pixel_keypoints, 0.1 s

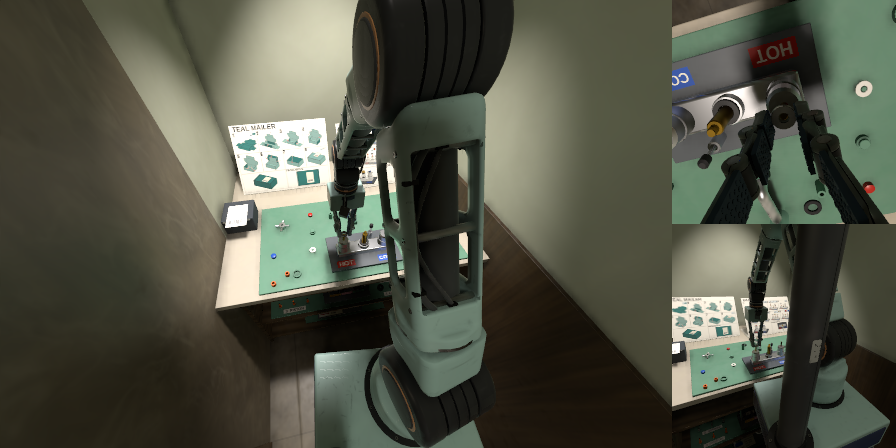R 27 20 735, 0 66 75, -98 14 -12, 23. Base. Camera 713, 0 -66 -75

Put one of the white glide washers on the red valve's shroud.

R508470506511508504503510506
